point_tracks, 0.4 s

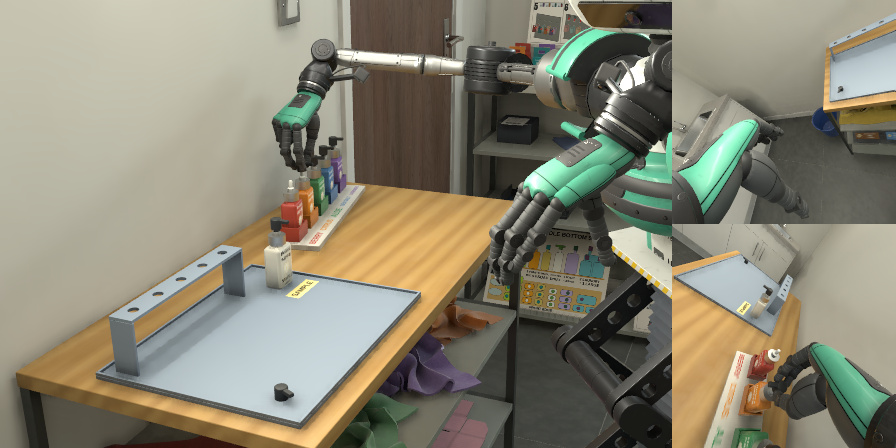R -68 -121 1774, 0 95 31, -55 26 -79, 10, tips 15 32 124, 24 57 125, 6 58 125, -10 42 56, -22 42 51. L 225 38 926, 3 94 34, 99 -9 14, 96, tips 15 12 123, 21 -106 124, 4 -106 125, -13 -107 122, -28 -104 102. Base. Camera 636, -3 -94 -34
0: (299.8, 101.4, 1.737)
1: (305.2, 160.1, 1.786)
2: (296.3, 163.2, 1.762)
3: (0.015, 0.032, 0.124)
4: (0.024, 0.057, 0.125)
5: (0.006, 0.058, 0.125)
6: (-0.010, 0.042, 0.056)
7: (-0.022, 0.042, 0.051)
10: (558.9, 147.3, 0.884)
11: (605.6, 254.6, 0.934)
12: (498.7, 264.9, 0.918)
13: (0.015, 0.012, 0.123)
14: (0.021, -0.106, 0.124)
15: (0.004, -0.106, 0.125)
16: (-0.013, -0.107, 0.122)
17: (-0.028, -0.104, 0.102)
base: (0.000, 0.000, 0.000)

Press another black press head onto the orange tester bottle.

0: (299.8, 104.7, 1.740)
1: (303.7, 163.8, 1.784)
2: (297.9, 165.9, 1.768)
3: (0.017, 0.048, 0.119)
4: (0.022, 0.047, 0.122)
5: (0.005, 0.051, 0.122)
6: (-0.010, 0.043, 0.056)
7: (-0.021, 0.042, 0.051)
10: (558.5, 147.4, 0.884)
11: (605.3, 254.7, 0.934)
12: (498.4, 265.0, 0.918)
